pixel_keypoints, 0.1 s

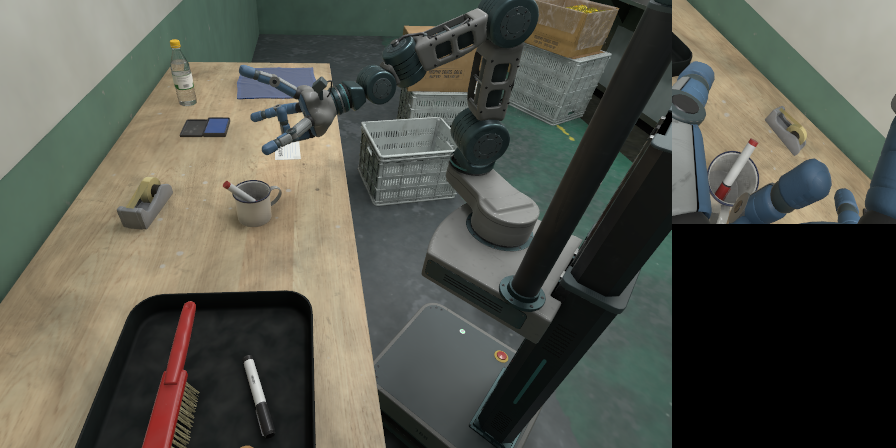R -154 -195 829, -92 40 -6, -29 -54 79, 160, tips 0 -93 157, 124 0 138, 0 93 157, 24 0 99. Camera 1507, 3 -76 -65

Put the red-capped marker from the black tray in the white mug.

R483320494437377493424332494t500500500i500500500m500500501r500500500
